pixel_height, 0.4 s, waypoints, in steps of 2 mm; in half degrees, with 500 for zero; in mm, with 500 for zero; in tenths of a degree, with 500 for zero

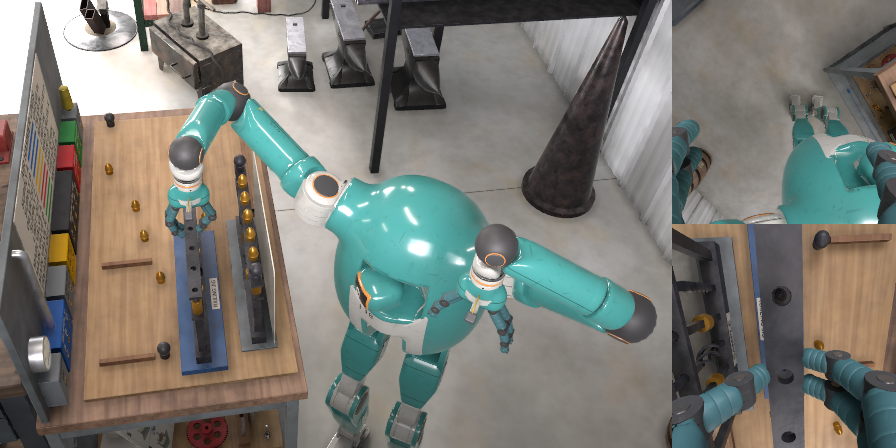R -261 1307 1175, -4 100 0, -98 -4 -19, 21, tips 0 -18 143, 12 20 145, -12 20 146. L 322 1170 830, 0 100 0, -89 0 45, 126, tips 0 75 145, 12 -74 147, -12 -74 147. Base. Camera 2446, 4 73 68, 100 -6 0

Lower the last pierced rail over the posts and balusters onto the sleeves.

R191231563500500500485t500538475i500466483m500465481 L469325638 B500500500
